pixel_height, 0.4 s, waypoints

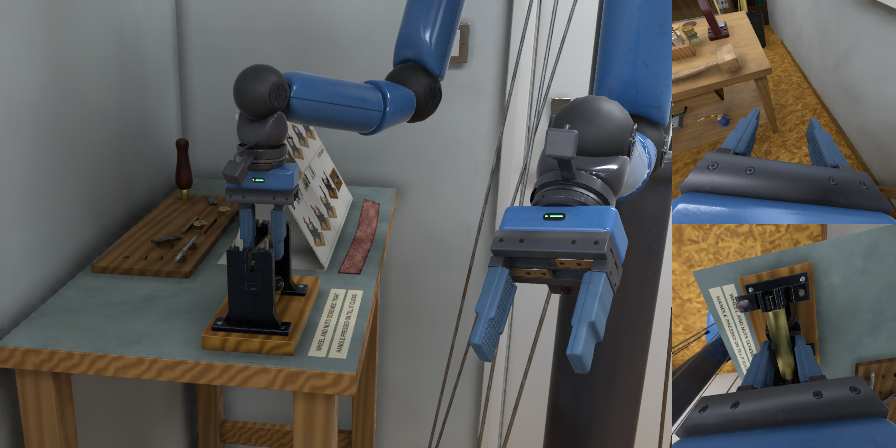R -99 400 1063, 0 100 -3, -99 0 14, 32. L 153 283 547, -37 57 -73, -81 18 55, 66. Base. Camera 514, 0 32 95, 100 -1 0

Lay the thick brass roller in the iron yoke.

R261243122493500502508 L530344231502501500500 B499501500
